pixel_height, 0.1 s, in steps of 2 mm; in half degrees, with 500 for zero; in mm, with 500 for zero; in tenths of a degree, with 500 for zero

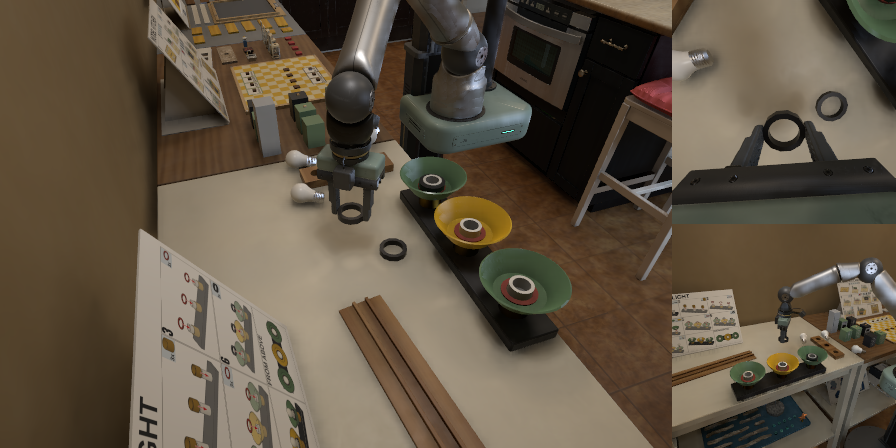R 11 519 643, 0 100 0, 93 0 -37, 51. Base. Camera 1424, -2 65 76, 100 3 0

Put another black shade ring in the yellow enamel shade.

R371201464501457500494 B500500500
